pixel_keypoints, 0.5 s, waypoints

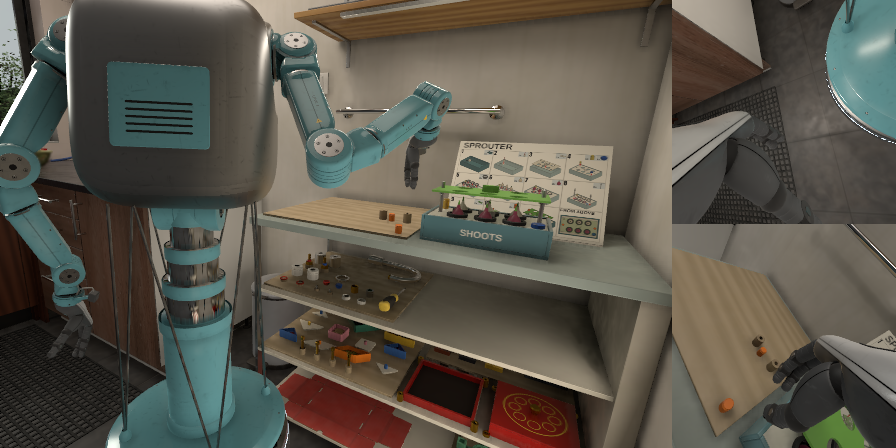R 202 -109 931, -3 97 23, 10 -22 97, 27, tips 15 25 124, 24 68 125, 7 68 125. L -700 334 913, -15 93 -35, 11 -33 -94, 96, tips 15 12 123, 21 -106 124, 4 -106 125. Base. Camera 1007, 4 -97 -23

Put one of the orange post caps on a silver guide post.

R566401516565471512562466520t500500500i500500500m500500500 L251621500 B500500500
